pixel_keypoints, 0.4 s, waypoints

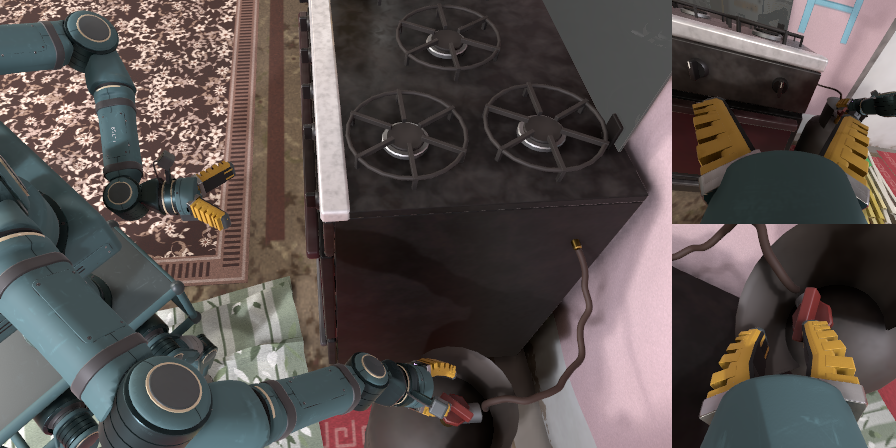R 191 294 902, 78 25 58, -20 97 -14, 38. L -196 -57 953, 100 -5 2, 6 79 -62, 87. Camera 1551, -1 -56 -83

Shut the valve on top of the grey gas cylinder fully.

R564712518618705504607744515 L332460501394485503398425499
